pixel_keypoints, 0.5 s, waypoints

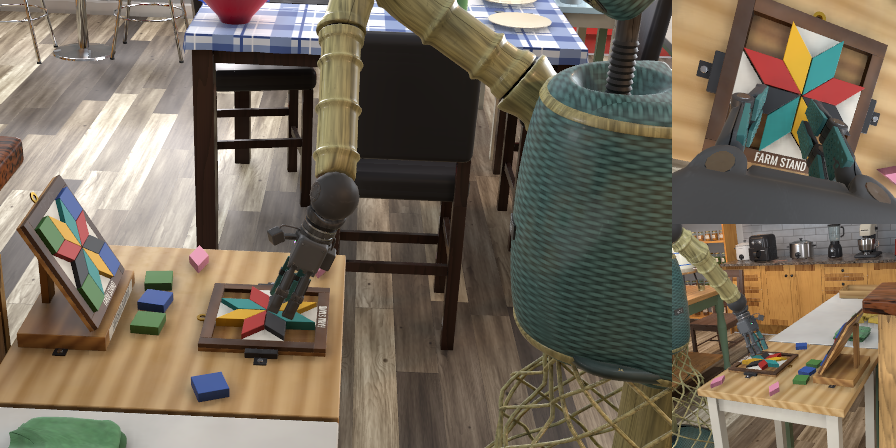R -97 140 1954, -41 82 40, 3 -42 91, 50. Camera 1021, 3 -91 -42

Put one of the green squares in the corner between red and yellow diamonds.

R385515489354609485365576494
